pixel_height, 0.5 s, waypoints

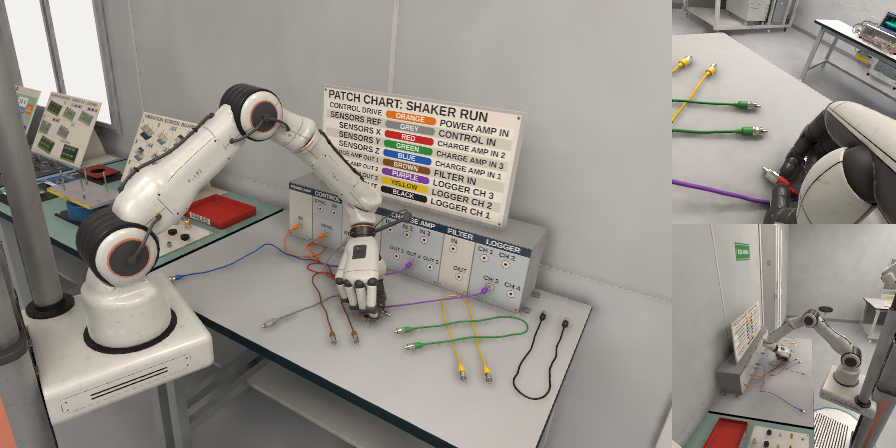R 127 706 1024, 25 96 -12, -29 -4 -96, 0, tips 26 49 155, 26 81 157, 9 61 105, -14 57 93, -31 56 84. Base. Camera 705, 1 41 91, 100 -3 0

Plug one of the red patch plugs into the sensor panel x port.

R378310008500499500499t499503499i501496498m500500495r500501496l501500496 B500500500
